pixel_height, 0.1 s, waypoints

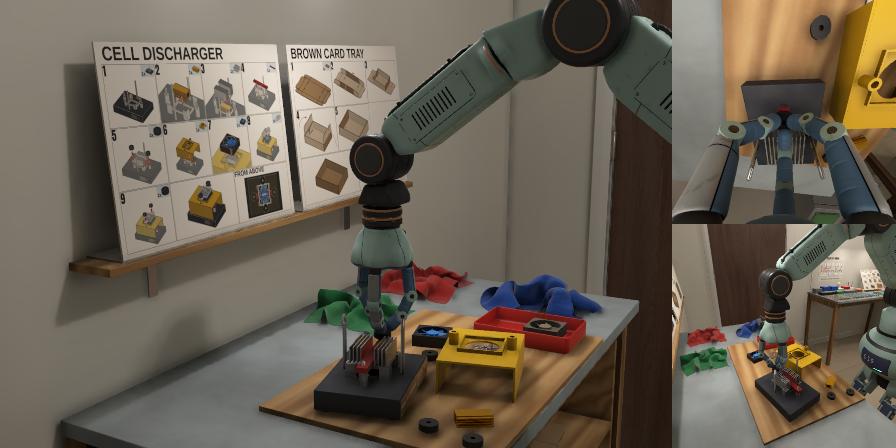R 66 392 1197, 0 100 -1, 65 -1 -76, 10, tips 0 -13 147, 10 7 147, -11 8 147. Base. Camera 495, 0 20 98, 100 1 0

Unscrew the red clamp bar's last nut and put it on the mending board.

R382319105500530500504t500500500i503500501m498504502 B500500500
